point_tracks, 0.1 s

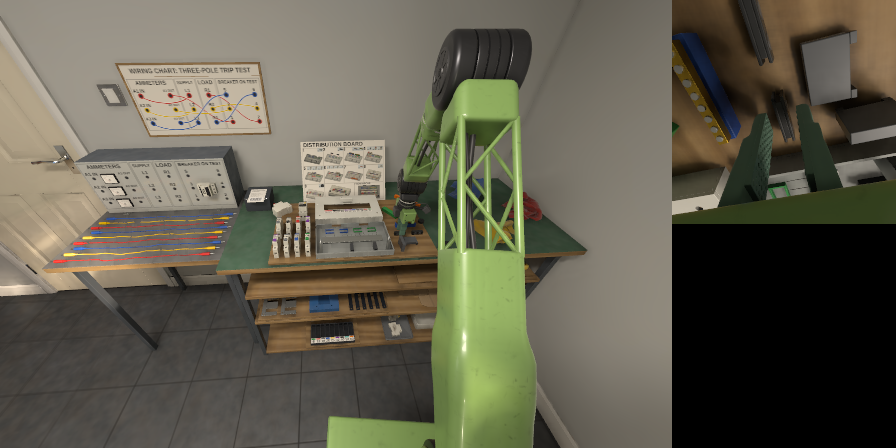R 272 35 1030, 0 78 62, 7 62 -78, 25. Base. Head 3 38. Camera 694, 0 -78 -62
0: (404.5, 207.9, 0.955)
1: (398.0, 227.9, 1.047)
2: (401.0, 234.8, 1.012)
base: (0.000, 0.000, 0.000)
head: (0.056, 0.671)

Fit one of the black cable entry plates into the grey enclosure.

0: (403.7, 210.4, 0.962)
1: (397.3, 230.1, 1.054)
2: (400.2, 236.9, 1.019)
